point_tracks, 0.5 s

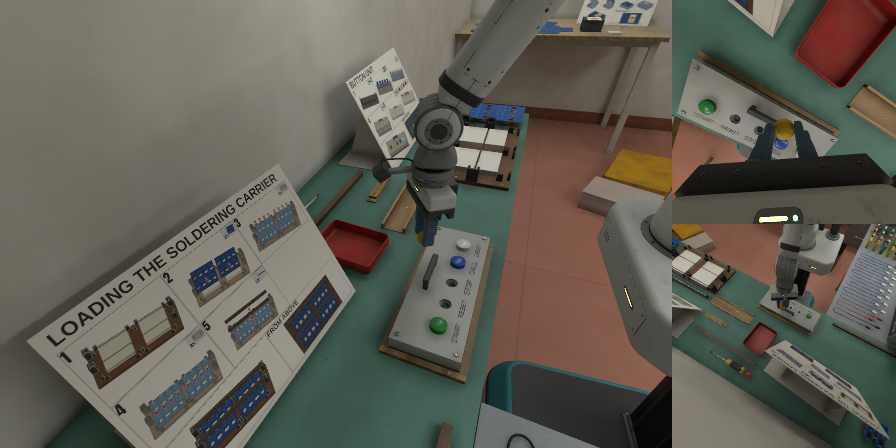R 169 18 691, 6 78 62, -17 -60 78, 28. Base. Camera 1370, -6 -79 -61
0: (429.9, 178.7, 0.617)
1: (428.1, 240.7, 0.673)
2: (419.1, 225.0, 0.710)
base: (0.000, 0.000, 0.000)

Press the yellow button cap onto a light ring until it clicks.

0: (454.2, 220.0, 0.555)
1: (447.2, 282.9, 0.614)
2: (442.1, 267.0, 0.644)
